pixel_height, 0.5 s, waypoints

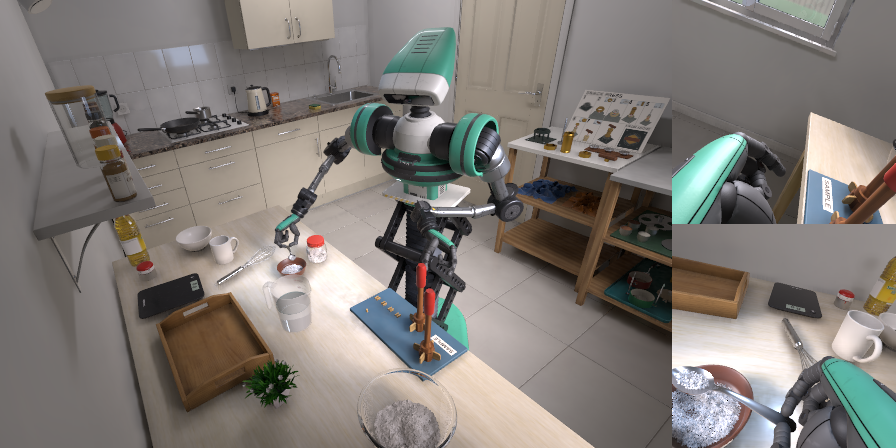R -258 796 1241, 3 92 -40, -97 -7 -24, 1, tips 18 34 106, 18 56 108, 7 44 67, -10 41 59, -21 40 54. L 255 714 933, -37 57 -73, -89 1 46, 38, tips 15 -10 124, 15 -83 125, 6 -43 74, -10 -40 66, -21 -39 60. Base. Camera 855, -4 49 87, 100 8 0

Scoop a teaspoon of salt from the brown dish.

R283245067556501516499t501504498i501496498m500500502r500500501l500500501 L437269141500500500499t500500500i500500500m500500500r500500500l500500499 B500500500
